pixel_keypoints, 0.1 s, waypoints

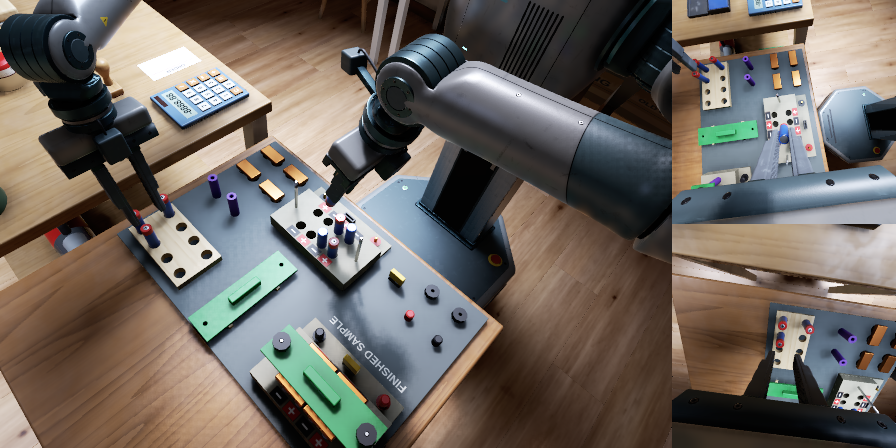R -306 -23 645, 6 68 73, 71 -55 45, 34. L 7 -55 629, -30 34 89, 71 -55 44, 17. Camera 662, 8 -57 -82

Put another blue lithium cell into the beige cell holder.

R279409504291499517322472517 L509363566501434542492443554
